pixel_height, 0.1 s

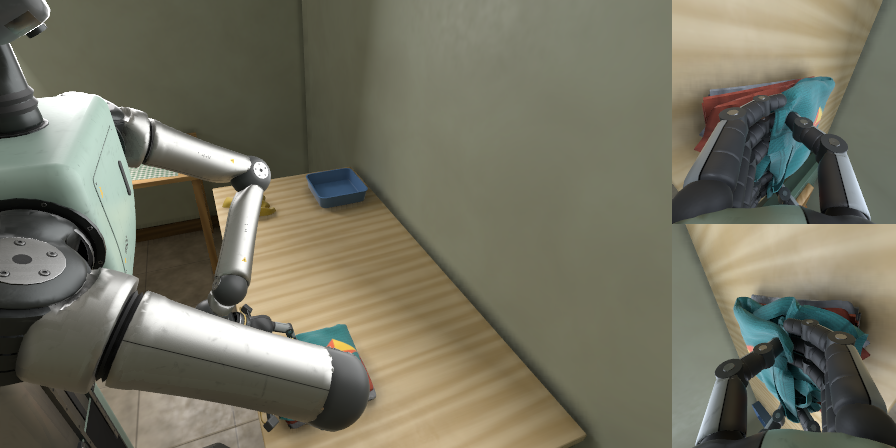R -70 819 506, 68 69 27, -66 72 -21, 3, tips 0 -8 142, 23 9 145, 0 13 145, -23 10 145. L -115 816 639, 69 69 23, 64 -72 27, 0, tips 0 10 146, 23 -7 147, 0 -8 149, -23 -2 147. Base. Camera 897, 0 57 82, 100 0 0

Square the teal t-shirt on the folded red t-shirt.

R302391084500500500497t500503499i500500499m500496499r500498500 L287342086501500499501t500498499i500506500m500503498r500501500 B500500500
